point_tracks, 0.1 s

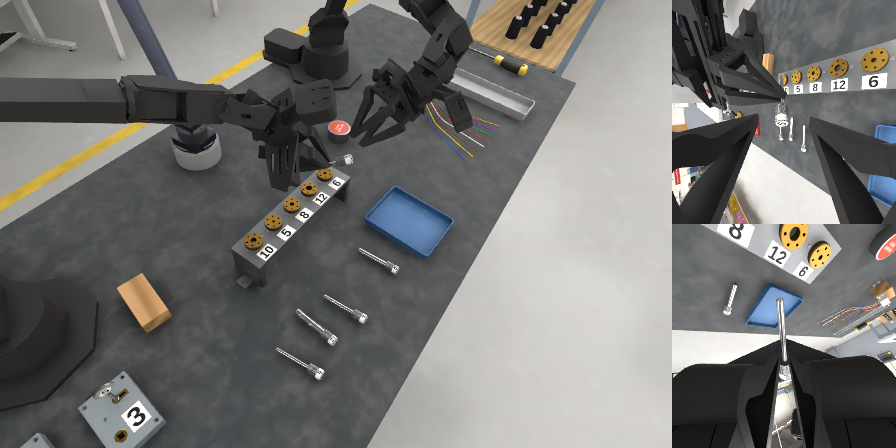R -16 -99 631, 63 24 73, -6 -93 36, 4. L 42 -139 625, -68 71 18, 36 10 93, 46. Camera 637, 8 -61 -79
0: (268.5, 130.3, 0.543)
1: (325.3, 167.9, 0.627)
2: (324.6, 155.0, 0.635)
10: (415.1, 77.5, 0.603)
11: (367.3, 142.2, 0.655)
12: (355.1, 129.3, 0.594)

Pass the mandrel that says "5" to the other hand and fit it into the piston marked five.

0: (268.7, 130.3, 0.543)
1: (325.4, 166.9, 0.628)
2: (324.8, 156.1, 0.635)
10: (414.8, 84.2, 0.604)
11: (365.2, 146.6, 0.655)
12: (354.2, 135.1, 0.597)
